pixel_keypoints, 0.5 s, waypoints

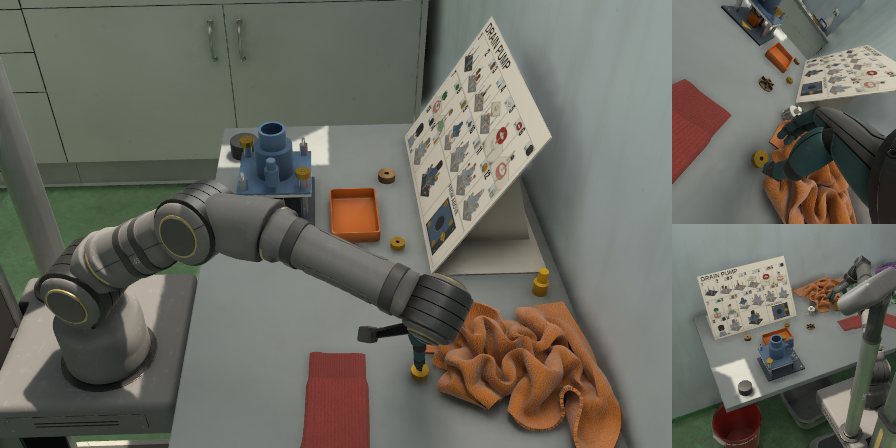R 115 169 971, 1 77 64, 15 -63 76, 37, tips 12 15 105, 18 64 106, 4 64 105. Base. Camera 809, -1 -77 -63

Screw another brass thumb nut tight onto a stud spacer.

R592602505583720502586669506t500500500i500500500m500500500 B500500500
